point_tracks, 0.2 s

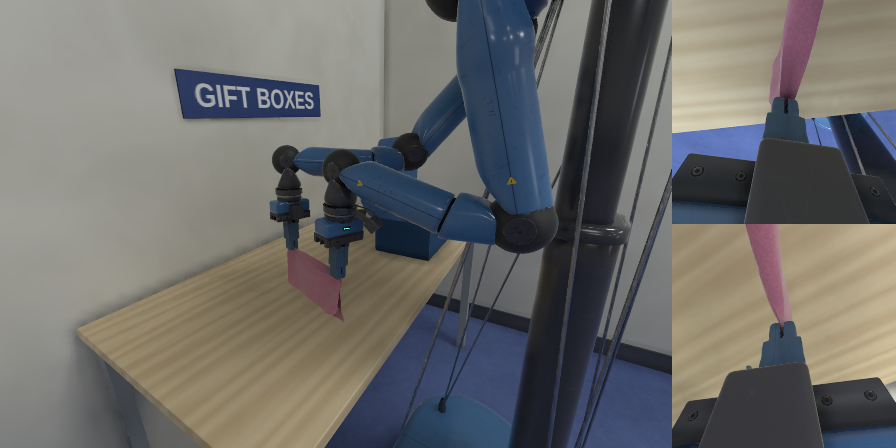R -119 55 845, 2 97 25, -81 16 -56, 2. L 4 104 681, -3 95 32, 81 -17 56, 2. Base. Camera 471, -4 -95 -31
0: (288.5, 199.6, 0.814)
1: (294.6, 242.5, 0.851)
2: (287.4, 244.1, 0.839)
10: (338.6, 218.1, 0.642)
11: (340.8, 269.2, 0.687)
12: (332.7, 271.7, 0.675)
base: (0.000, 0.000, 0.000)

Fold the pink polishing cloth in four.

0: (291.5, 184.1, 0.828)
1: (296.9, 227.0, 0.864)
2: (290.5, 228.3, 0.853)
10: (345.8, 199.8, 0.644)
11: (343.5, 249.7, 0.698)
12: (336.3, 251.6, 0.687)
